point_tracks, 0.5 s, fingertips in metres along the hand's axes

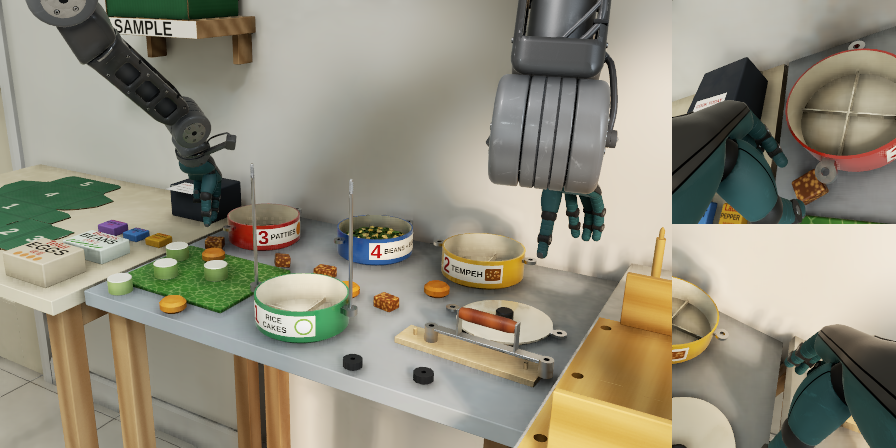R 347 26 1124, 0 95 33, 70 -23 68, 96, tips 15 -12 123, 21 106 124, 4 106 125, -13 107 122. L -252 -14 1472, 0 98 19, -5 19 -98, 23, tips 15 -20 124, 15 -73 125, 6 -43 74, -10 -40 66. Base. Camera 1294, 0 -95 -33
0: (568.9, 163.8, 1.085)
1: (541.7, 249.5, 1.085)
2: (578.5, 230.6, 1.164)
3 thumb: (0.015, -0.012, 0.123)
4 index: (0.021, 0.106, 0.124)
5 middle: (0.004, 0.106, 0.125)
6 ring: (-0.013, 0.107, 0.122)
10: (207.5, 156.4, 1.449)
11: (207.3, 218.1, 1.451)
12: (211.9, 214.2, 1.493)
13 thumb: (0.015, -0.020, 0.124)
14 index: (0.015, -0.073, 0.125)
15 middle: (0.006, -0.043, 0.074)
16 ring: (-0.010, -0.040, 0.066)
base: (0.000, 0.000, 0.000)

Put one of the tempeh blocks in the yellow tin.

0: (568.9, 163.8, 1.085)
1: (541.8, 249.5, 1.085)
2: (578.6, 230.6, 1.164)
10: (214.4, 164.6, 1.455)
11: (214.1, 225.9, 1.457)
12: (218.6, 221.7, 1.499)
15 middle: (0.007, -0.043, 0.074)
